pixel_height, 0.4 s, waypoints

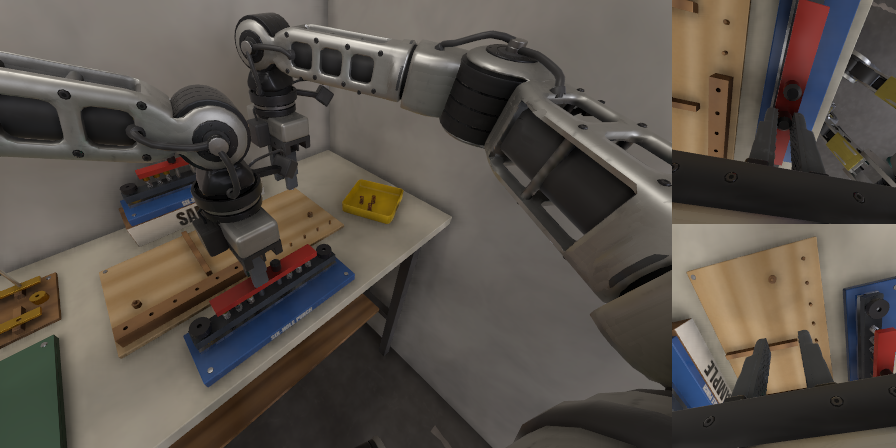R -94 261 424, 0 100 0, 65 0 -76, 30. L -115 302 235, 0 100 0, 65 0 -76, 15. Base. Camera 386, 0 66 75, 100 0 0

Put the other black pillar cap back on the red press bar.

R285177124500500500500 L256277072499500500486 B500500500
